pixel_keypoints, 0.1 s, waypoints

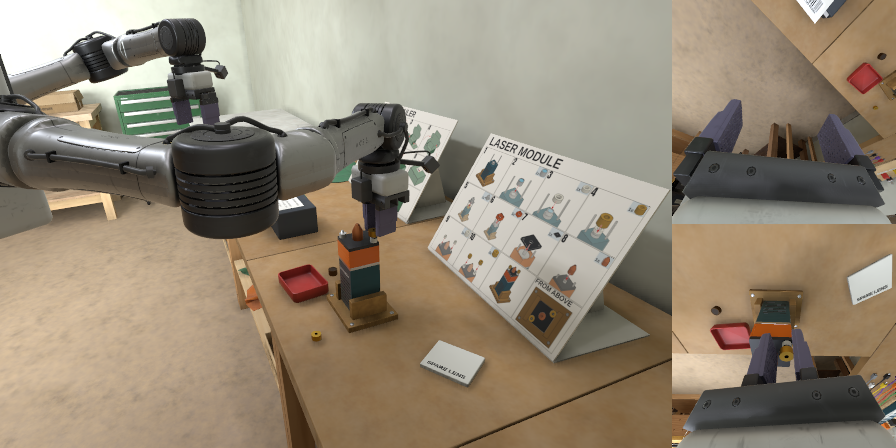R 78 1 769, 6 91 40, 54 31 -78, 22. L -314 -236 988, 6 91 40, 77 21 -60, 94. Base. Camera 495, -6 -91 -40

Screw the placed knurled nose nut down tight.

R542401500537495495548503506 L351260500 B500500499
